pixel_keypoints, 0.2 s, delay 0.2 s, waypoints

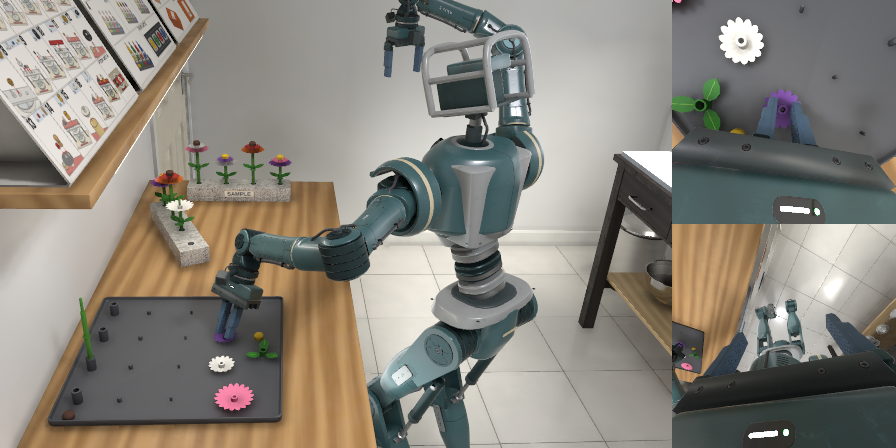R 191 -441 1827, -4 89 45, 75 -27 60, 110. L -251 241 1443, -31 95 9, -78 -30 55, 20. Base. Camera 899, 4 -89 -45

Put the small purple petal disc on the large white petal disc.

R569205500 L404583500386654496392659504 B500500500
